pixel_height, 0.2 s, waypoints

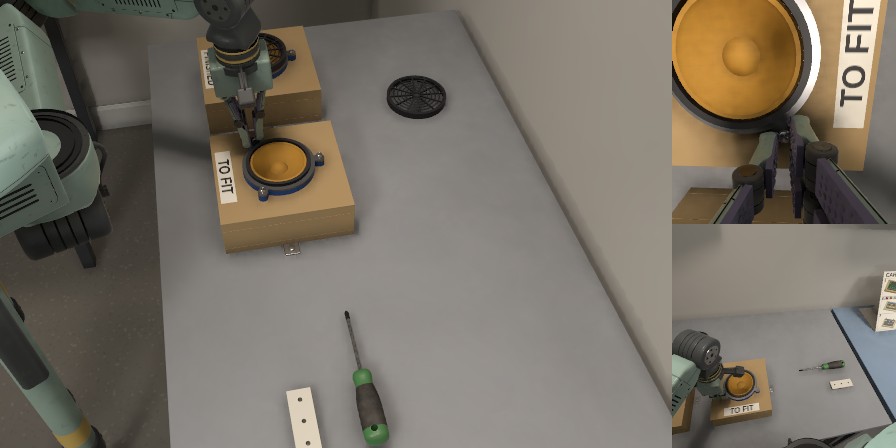R -131 770 835, 4 100 2, -98 4 -20, 8. Base. Camera 873, 0 77 64, 100 0 0

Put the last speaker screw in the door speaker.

R250128103500500500509 B500500500
